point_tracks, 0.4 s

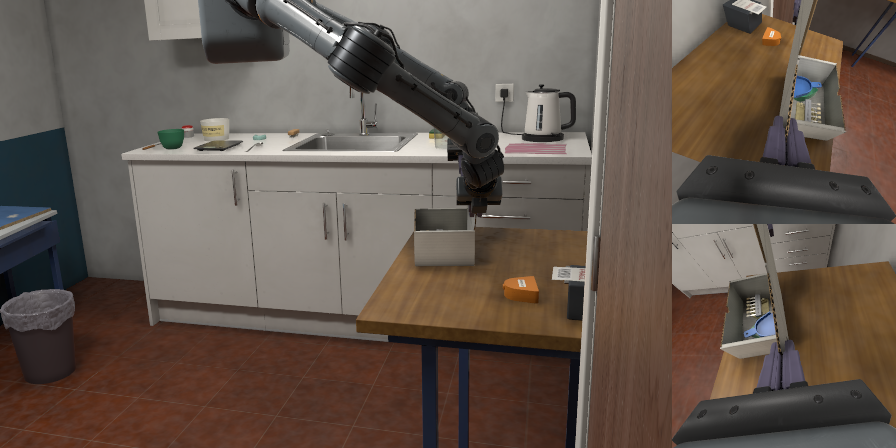R 323 -33 1545, 12 41 91, 99 -1 -13, 6. L 361 -134 1853, -5 83 -56, -99 2 12, 6. Base. Camera 572, -5 -96 -28
0: (478.4, 184.9, 1.437)
1: (469.0, 208.7, 1.547)
2: (480.6, 208.6, 1.544)
10: (463.0, 141.8, 1.920)
11: (460.5, 174.8, 1.855)
12: (470.2, 174.6, 1.852)
base: (0.000, 0.000, 0.000)

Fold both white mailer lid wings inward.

0: (472.3, 184.9, 1.439)
1: (467.8, 208.6, 1.549)
2: (476.8, 208.6, 1.545)
10: (458.7, 141.9, 1.922)
11: (459.9, 174.9, 1.855)
12: (467.3, 174.6, 1.854)
